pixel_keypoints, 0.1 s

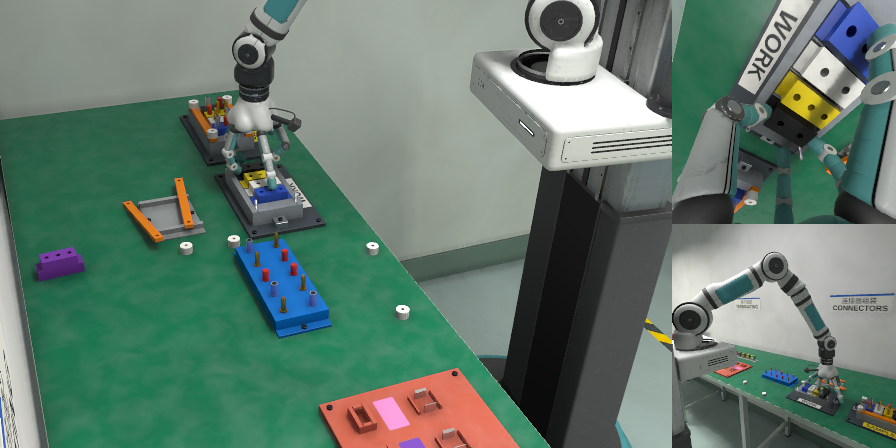R -170 -128 1740, -6 83 56, -100 -1 -10, 54, tips 0 -36 147, 112 -36 129, 22 31 147, -18 24 145, -111 -36 130. Base. Camera 884, 3 -85 -53

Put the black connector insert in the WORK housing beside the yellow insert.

R418329500431408500404407501t500506498i499500500m496491497r500500500l500500500 B500500500
